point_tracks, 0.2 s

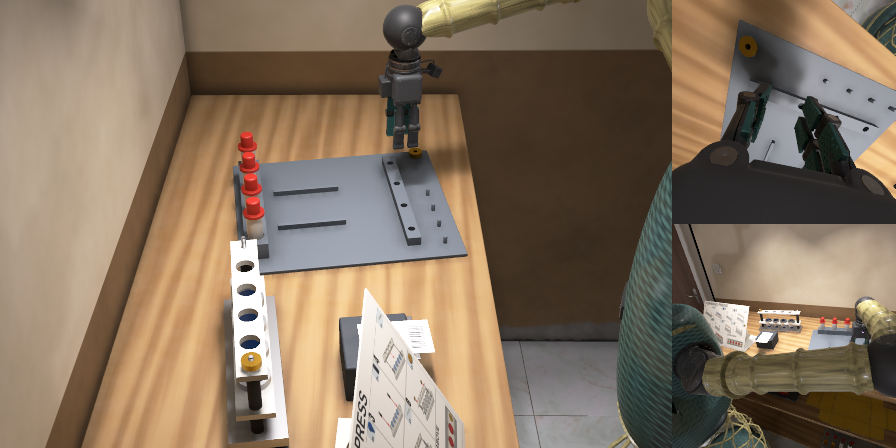R 136 -186 1909, 1 81 58, 20 57 -80, 44. Base. Camera 1088, -2 -81 -59
0: (402.9, 79.4, 1.839)
1: (397.2, 124.8, 1.934)
2: (405.2, 140.0, 1.883)
base: (0.000, 0.000, 0.000)

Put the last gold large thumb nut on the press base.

0: (409.2, 71.5, 1.884)
1: (401.9, 116.5, 1.978)
2: (413.3, 130.6, 1.929)
